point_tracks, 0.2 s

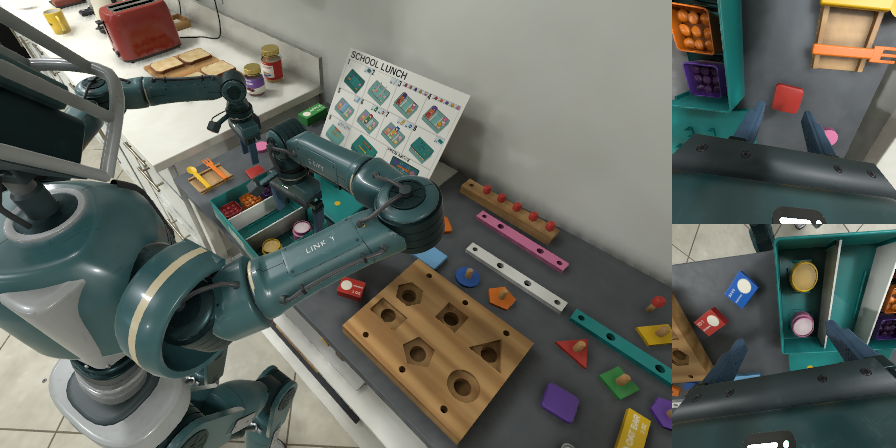R -84 -18 831, 3 67 74, -76 -47 45, 110. L -250 -202 1068, 3 68 74, -56 -60 57, 52. Base. Camera 730, -3 -67 -74
0: (292.0, 174.3, 0.742)
1: (319.3, 228.6, 0.802)
2: (278.3, 202.3, 0.861)
10: (240.3, 116.9, 0.979)
11: (244.0, 147.5, 1.088)
12: (254.5, 159.7, 1.047)
base: (0.000, 0.000, 0.000)

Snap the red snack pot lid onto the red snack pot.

0: (292.1, 174.3, 0.742)
1: (319.4, 228.7, 0.802)
2: (278.4, 202.4, 0.861)
10: (242.1, 120.3, 0.999)
11: (245.7, 149.8, 1.109)
12: (256.0, 162.0, 1.068)
